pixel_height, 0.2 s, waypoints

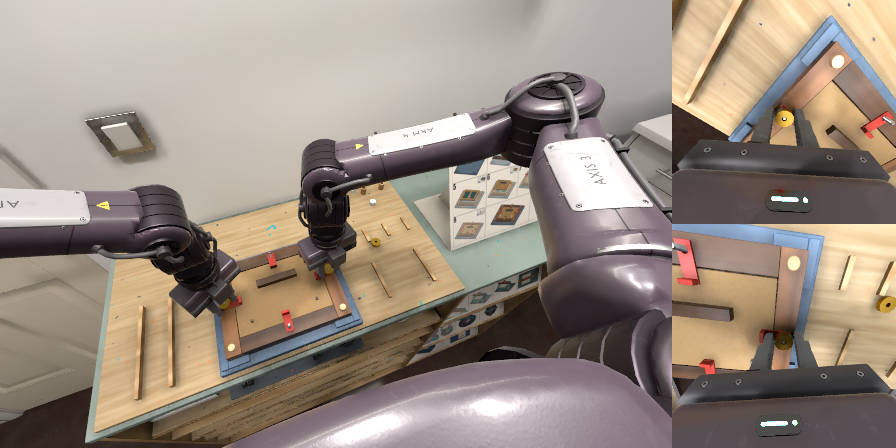R -16 558 316, 0 100 0, 85 0 53, 27. L -233 560 235, 0 100 0, 55 0 84, 28. Base. Camera 630, 0 78 62, 100 0 0

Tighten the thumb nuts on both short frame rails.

R327267072 L223302070 B500500500
